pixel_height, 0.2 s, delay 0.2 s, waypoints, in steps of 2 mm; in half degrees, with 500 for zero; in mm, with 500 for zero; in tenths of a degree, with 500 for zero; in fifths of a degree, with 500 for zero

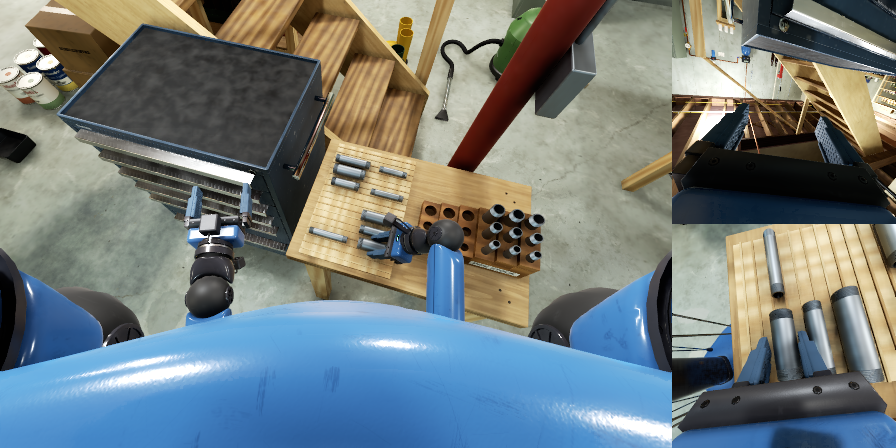R 110 750 265, -58 80 17, 29 0 96, 39. L -244 522 308, -9 5 100, -100 0 -9, 94. Base. Head 0 66. Camera 1601, 0 91 41, 100 0 0

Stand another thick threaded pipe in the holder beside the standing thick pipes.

R374246425500500499483 L221192539500500499500 B500500500
